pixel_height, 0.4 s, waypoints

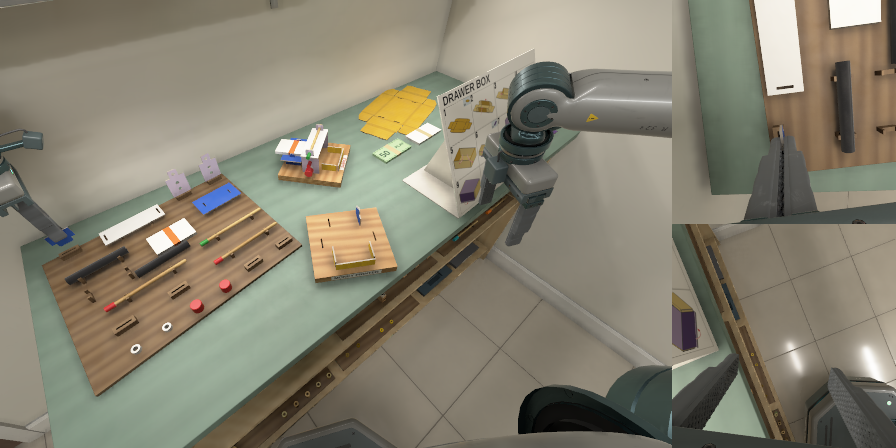R 327 451 405, 21 98 3, 16 0 -99, 100. L -587 495 400, 0 100 0, 71 1 -70, 2. Base. Camera 576, 0 76 65, 100 0 0

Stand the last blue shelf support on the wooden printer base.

R498217125500500500500 L131219096502471505498 B500500500
